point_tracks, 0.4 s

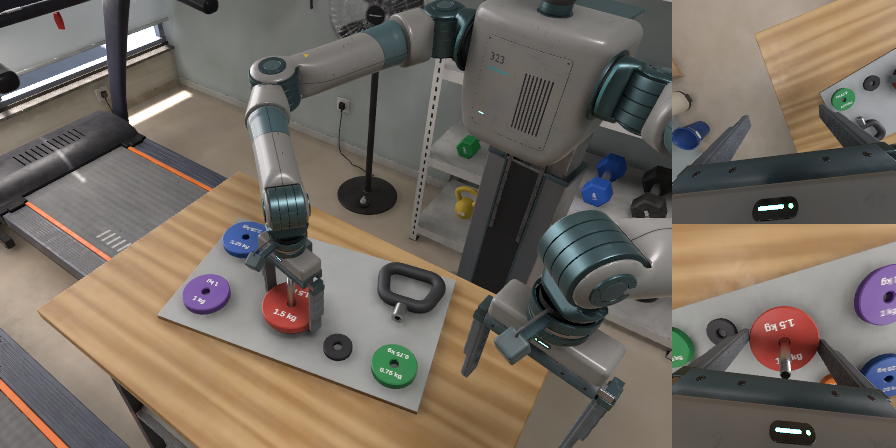R -89 164 1005, -2 74 67, -70 -49 52, 128. L 228 223 621, -1 74 67, -70 -49 52, 128. Base. Camera 1698, 1 -74 -67
0: (288.8, 262.8, 0.924)
1: (316.0, 324.9, 0.966)
2: (268.7, 283.1, 1.044)
10: (543.7, 345.4, 0.540)
11: (466.5, 362.5, 0.660)
12: (571.6, 441.9, 0.582)
base: (0.000, 0.000, 0.000)

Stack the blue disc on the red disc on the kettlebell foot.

0: (286.3, 239.2, 0.883)
1: (314.9, 305.0, 0.926)
2: (265.7, 263.0, 1.003)
10: (543.4, 345.6, 0.540)
11: (466.2, 362.6, 0.660)
12: (571.3, 442.1, 0.582)
